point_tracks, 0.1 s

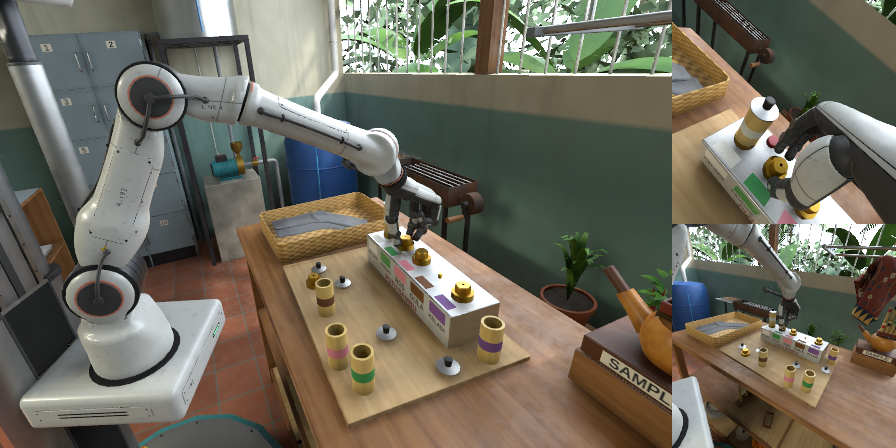R 184 31 946, 3 89 46, 79 -31 53, 39, tips 21 36 177, 34 97 178, 9 96 178, -14 57 94, -30 56 85. Base. Camera 568, -7 -91 -42
0: (407.4, 192.5, 0.891)
1: (396.9, 238.5, 0.930)
2: (412.3, 231.2, 0.962)
3: (0.021, 0.036, 0.177)
4: (0.034, 0.097, 0.178)
5: (0.009, 0.096, 0.178)
6: (-0.014, 0.057, 0.094)
7: (-0.030, 0.056, 0.085)
base: (0.000, 0.000, 0.000)

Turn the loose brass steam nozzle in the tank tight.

0: (408.2, 192.6, 0.891)
1: (399.3, 239.3, 0.926)
2: (410.1, 230.5, 0.966)
